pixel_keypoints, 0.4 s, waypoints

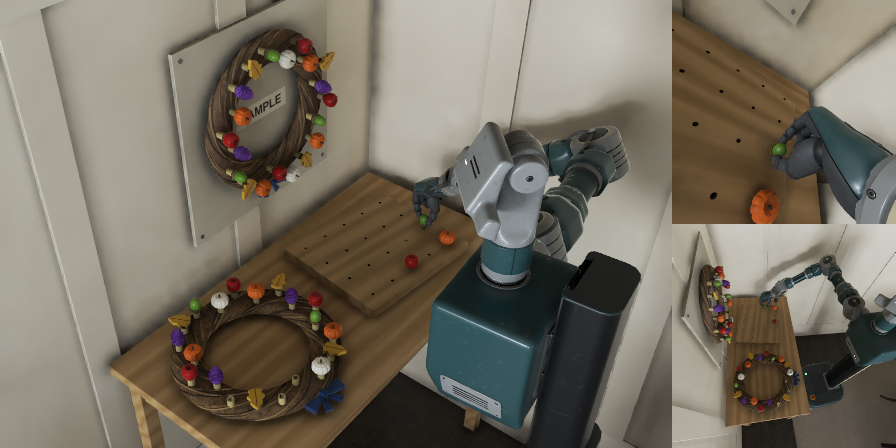R 219 -17 2030, -4 77 64, -59 -53 61, 9, tips 15 29 124, 16 63 126, 7 44 67, -10 41 59, -21 40 54. Base. Camera 1317, 0 -78 -62

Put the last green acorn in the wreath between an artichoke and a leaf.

R587409472584473474579467471t500507498i501494498m500500499r500500500l500500500 B500500500
